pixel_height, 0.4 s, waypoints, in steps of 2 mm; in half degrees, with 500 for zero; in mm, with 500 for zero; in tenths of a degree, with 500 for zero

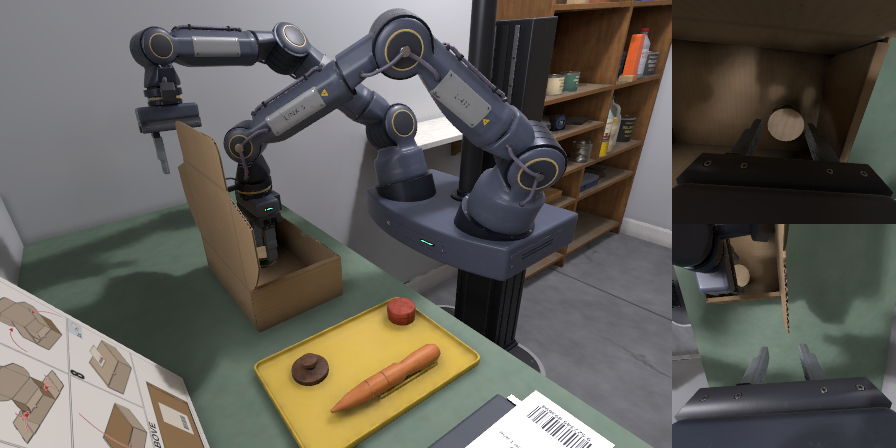R -340 223 786, 2 99 -11, -83 -4 -55, 43. L -174 388 714, 0 100 0, -56 0 83, 63. Base. Camera 1205, -3 43 90, 100 6 0

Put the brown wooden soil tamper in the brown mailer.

R178165491 L259205457500500500500 B500500500
